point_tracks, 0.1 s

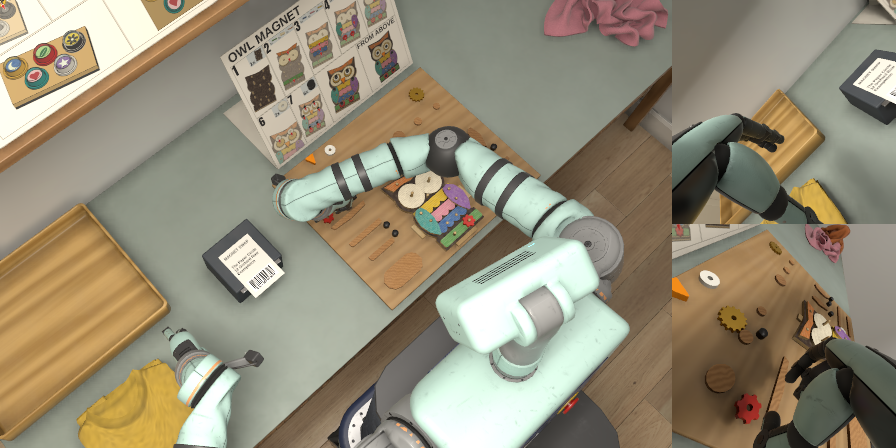R -5 -24 1506, -7 41 91, 87 -43 25, 22, tips 14 15 91, 13 63 92, 6 36 63. L -236 222 1201, -1 38 93, 67 69 -27, 81, tips 13 10 103, 18 -89 104, 3 -90 105. Base. Camera 1431, 2 -38 -93
0: (336.6, 185.4, 1.397)
1: (323.9, 215.7, 1.501)
2: (341.2, 207.3, 1.512)
3: (0.014, 0.015, 0.091)
4: (0.013, 0.063, 0.092)
5: (0.006, 0.036, 0.063)
10: (180.8, 338.8, 1.090)
11: (213.0, 377.7, 1.188)
12: (175.7, 333.4, 1.215)
13: (0.013, 0.010, 0.103)
14: (0.018, -0.089, 0.104)
15: (0.003, -0.090, 0.105)
base: (0.000, 0.000, 0.000)

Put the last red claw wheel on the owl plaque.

0: (331.4, 187.9, 1.410)
1: (318.9, 218.0, 1.513)
2: (335.7, 209.1, 1.525)
10: (181.0, 338.6, 1.090)
11: (213.1, 377.6, 1.188)
12: (175.9, 333.2, 1.215)
